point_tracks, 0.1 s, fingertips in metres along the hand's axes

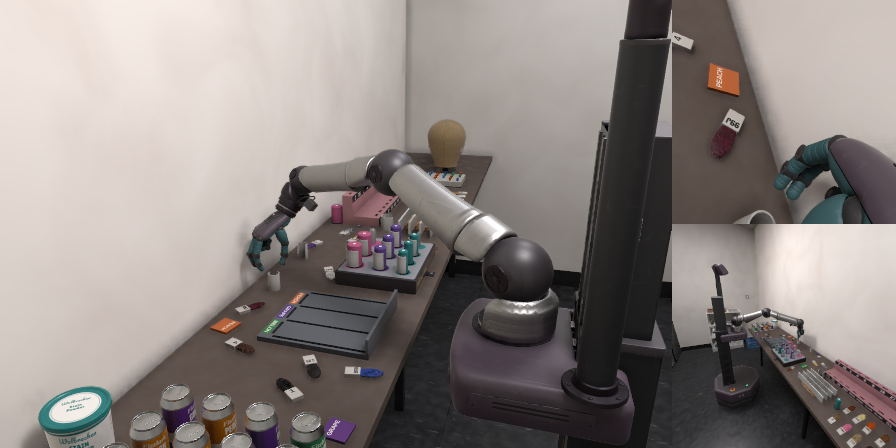R -172 103 1444, 3 94 33, -89 18 -42, 46, tips 15 16 124, 23 77 125, 7 77 125, -10 40 66, -21 39 60. Base. Camera 642, -3 -94 -33
0: (266.8, 219.1, 1.405)
1: (281.8, 259.4, 1.458)
2: (258.4, 264.5, 1.430)
3 thumb: (0.015, 0.016, 0.124)
4 index: (0.023, 0.077, 0.125)
5 middle: (0.007, 0.077, 0.125)
6 ring: (-0.010, 0.040, 0.066)
7 little: (-0.021, 0.039, 0.060)
base: (0.000, 0.000, 0.000)

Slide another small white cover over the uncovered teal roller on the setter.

0: (267.3, 220.7, 1.406)
1: (282.0, 260.9, 1.459)
2: (258.8, 266.0, 1.431)
4 index: (0.023, 0.078, 0.125)
